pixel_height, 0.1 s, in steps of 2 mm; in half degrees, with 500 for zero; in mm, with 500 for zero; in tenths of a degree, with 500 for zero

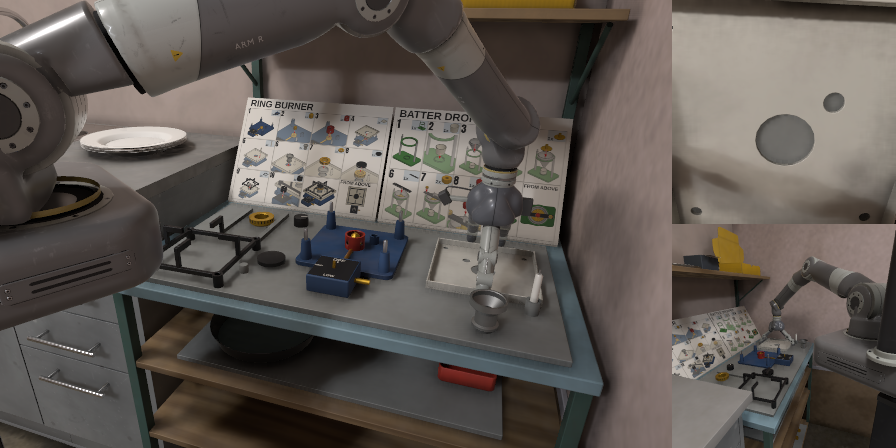R 299 429 799, 0 100 0, 31 0 95, 152, tips 0 -119 156, 30 119 160, 0 118 160, -30 118 160. Base. Camera 1231, 1 39 92, 100 -2 0

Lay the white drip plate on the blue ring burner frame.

R482268400500500500500t500500500i500500500m500500500r500500500 B500500500
